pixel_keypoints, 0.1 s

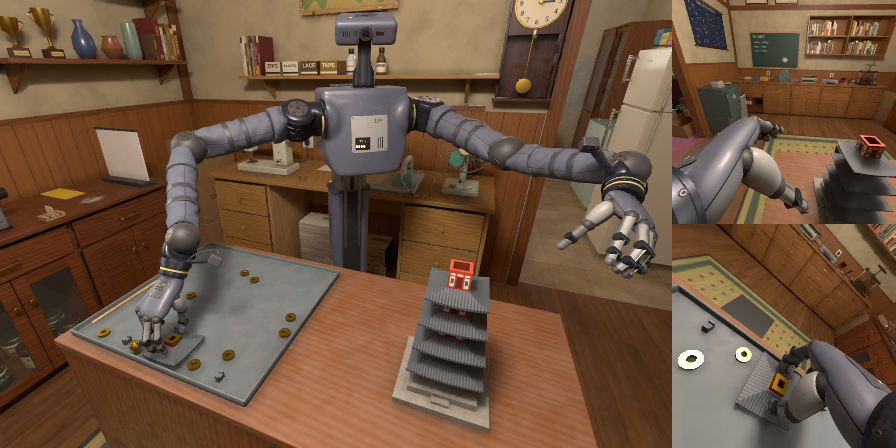R -365 253 740, 1 91 42, -36 40 -84, 46, tips 15 16 125, 23 77 126, 7 77 126, -10 40 66, -22 39 59. L 423 47 563, -66 74 11, -1 -16 99, 96, tips 15 12 123, 21 -106 124, 4 -106 125, -13 -107 122, -28 -104 102. Base. Camera 580, -1 -91 -42

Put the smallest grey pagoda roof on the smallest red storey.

R323602500345655494326681506t500509500i500491500m500491500r500500500l500500500 L801460500 B500500500
